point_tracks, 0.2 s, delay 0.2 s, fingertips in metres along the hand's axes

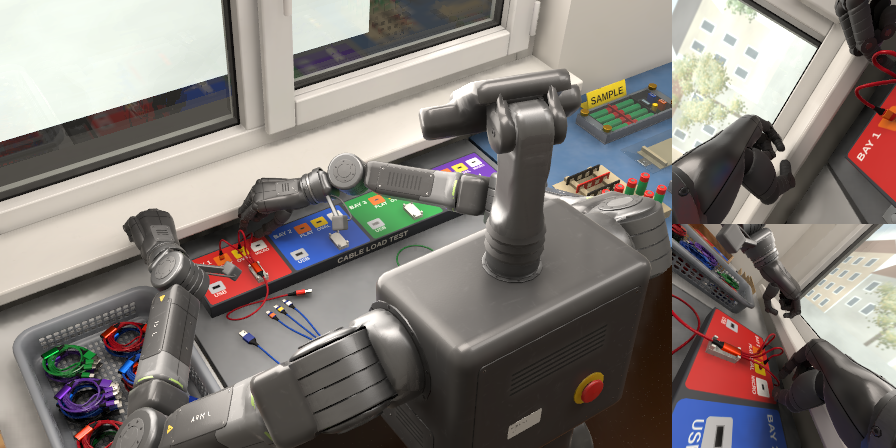R -158 12 1650, -49 59 64, -87 -24 -44, 5, tips 15 32 125, 16 61 126, 6 44 75, -10 40 66, -22 39 60. L -340 33 1563, -50 24 83, 10 97 -22, 5, tips 17 -32 106, 18 -62 108, 6 -44 74, -10 -40 66, -21 -39 60. Base. Camera 1160, 0 -75 -67
0: (279.7, 190.3, 1.573)
1: (257.3, 231.0, 1.655)
2: (245.1, 227.8, 1.644)
3 thumb: (0.015, 0.032, 0.125)
4 index: (0.016, 0.061, 0.126)
5 middle: (0.006, 0.044, 0.075)
6 ring: (-0.010, 0.040, 0.066)
7 little: (-0.022, 0.039, 0.060)
10: (168.4, 225.5, 1.464)
11: (145.6, 248.2, 1.561)
12: (144.9, 234.5, 1.566)
13 thumb: (0.017, -0.032, 0.106)
14 index: (0.018, -0.062, 0.108)
15 middle: (0.006, -0.044, 0.074)
16 ring: (-0.010, -0.040, 0.066)
17 little: (-0.021, -0.039, 0.060)
base: (0.000, 0.000, 0.000)

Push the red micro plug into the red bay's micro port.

0: (279.8, 190.1, 1.573)
1: (256.2, 230.4, 1.654)
2: (246.5, 227.8, 1.645)
3 thumb: (0.015, 0.038, 0.125)
4 index: (0.016, 0.055, 0.126)
7 little: (-0.021, 0.039, 0.059)
10: (168.6, 225.5, 1.464)
11: (145.8, 248.2, 1.561)
12: (145.1, 234.5, 1.566)
14 index: (0.018, -0.061, 0.108)
17 little: (-0.021, -0.039, 0.059)
